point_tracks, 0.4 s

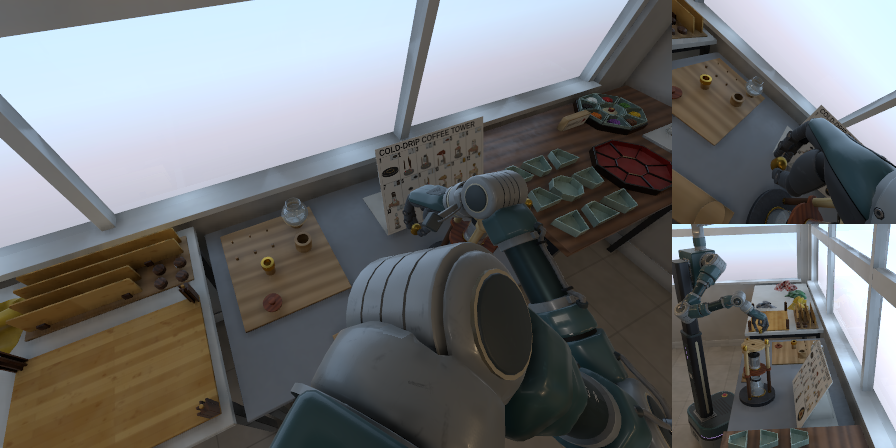R 183 5 673, 0 60 80, -51 -69 52, 14, tips 15 30 124, 24 59 126, 6 60 125, -10 42 56, -22 42 51. Base. Head -61 53. Camera 847, 0 -60 -80
0: (428.6, 188.6, 0.578)
1: (420.3, 230.5, 0.664)
2: (410.6, 220.3, 0.682)
3: (0.015, 0.030, 0.124)
4: (0.024, 0.059, 0.126)
5: (0.006, 0.060, 0.125)
6: (-0.010, 0.042, 0.056)
7: (-0.022, 0.042, 0.051)
base: (0.000, 0.000, 0.000)
head: (-1.070, 0.921)

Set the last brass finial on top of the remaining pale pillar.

0: (485.2, 171.9, 0.543)
1: (465.4, 216.5, 0.633)
2: (460.4, 209.6, 0.644)
3: (0.017, 0.047, 0.119)
4: (0.022, 0.049, 0.123)
5: (0.006, 0.053, 0.122)
7: (-0.021, 0.041, 0.051)
head: (-1.069, 0.921)
